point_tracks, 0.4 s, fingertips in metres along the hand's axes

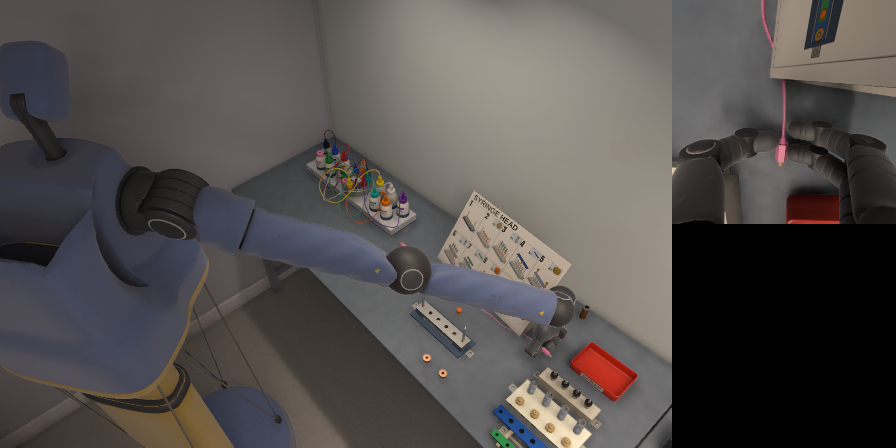R 657 396 1498, 10 70 70, 81 -47 35, 8, tips 0 -17 158, 15 14 160, -15 14 160. Base. Camera 1402, -10 -71 -70
0: (548.4, 326.4, 1.413)
1: (537.3, 349.3, 1.493)
2: (543.2, 344.4, 1.503)
3 thumb: (0.000, -0.017, 0.158)
4 index: (0.015, 0.014, 0.160)
5 middle: (-0.015, 0.014, 0.160)
base: (0.000, 0.000, 0.000)

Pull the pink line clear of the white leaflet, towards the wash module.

0: (548.3, 326.3, 1.414)
1: (537.6, 348.9, 1.494)
2: (542.7, 344.6, 1.503)
3 thumb: (0.000, -0.016, 0.157)
4 index: (0.015, 0.009, 0.159)
5 middle: (-0.015, 0.011, 0.159)
